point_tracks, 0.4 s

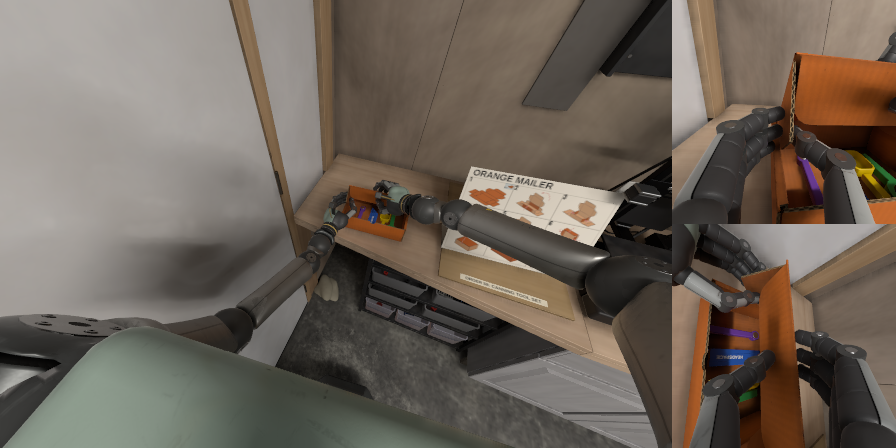R 160 -102 805, -35 -28 89, 21 -95 -21, 21, tips 0 -19 144, 23 20 146, 0 19 146, -23 19 146. L 47 -95 880, 44 -72 53, 90 34 -28, 2, tips 0 11 144, 23 -8 147, 0 -9 147, -23 -17 147. Base. Camera 717, 0 -64 -77
0: (400.0, 201.0, 0.697)
1: (378.1, 200.2, 0.809)
2: (380.9, 189.1, 0.800)
3: (0.000, -0.019, 0.144)
4: (0.023, 0.020, 0.146)
5: (0.000, 0.019, 0.146)
6: (-0.023, 0.019, 0.146)
10: (333.4, 220.7, 0.816)
11: (349.6, 199.8, 0.877)
12: (344.5, 198.0, 0.883)
13: (0.000, 0.011, 0.144)
14: (0.023, -0.008, 0.147)
15: (0.000, -0.009, 0.147)
16: (-0.023, -0.017, 0.147)
base: (0.000, 0.000, 0.000)

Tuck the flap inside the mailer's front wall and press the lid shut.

0: (399.8, 201.9, 0.700)
1: (378.6, 199.0, 0.810)
2: (380.5, 191.4, 0.804)
3: (0.000, -0.016, 0.143)
4: (0.023, 0.018, 0.146)
5: (0.000, 0.017, 0.146)
6: (-0.023, 0.018, 0.145)
10: (325.8, 231.8, 0.781)
11: (344.3, 209.6, 0.841)
12: (337.6, 207.2, 0.849)
13: (0.000, 0.015, 0.144)
14: (0.023, -0.012, 0.146)
15: (0.000, -0.012, 0.147)
16: (-0.023, -0.020, 0.147)
